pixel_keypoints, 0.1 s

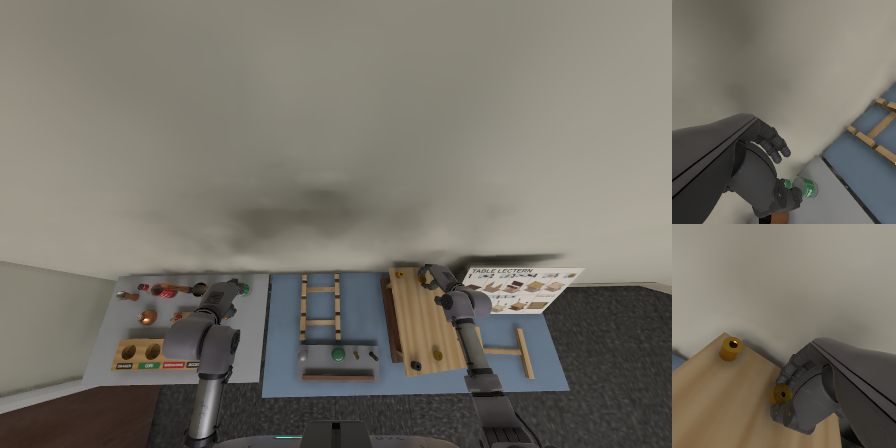R 337 215 869, -27 40 88, -1 -91 41, 22, tips 14 29 124, 22 65 125, 5 66 125, -12 43 55, -28 40 51. L -306 235 686, -12 45 88, -7 88 -46, 42, tips 15 -19 124, 23 -75 126, 5 -75 125, -11 -40 66, -27 -37 59. Base. Head 0 67. Camera 1074, 0 -39 -92

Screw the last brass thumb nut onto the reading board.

R605572500584585503585576498t504520493i499488496m500491497r500500500l500500500 L387603500397627503403600497t500500500i500500500m500499501r500500500l500500500 E501500
